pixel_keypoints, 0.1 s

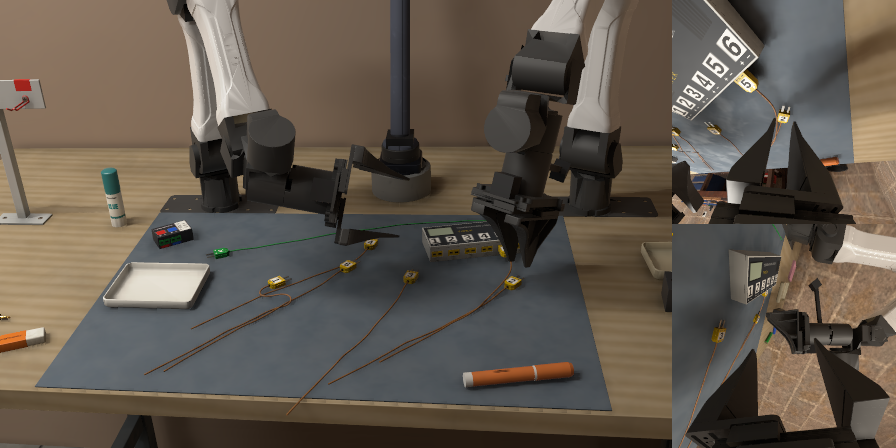R 81 -23 1086, 98 18 -1, 18 -98 1, 75. L 247 43 1075, -18 96 22, 72 29 -64, 22. Camera 585, -6 -89 -46

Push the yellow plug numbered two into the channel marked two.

R465450501546522500557419482 L703424499694562497667546497
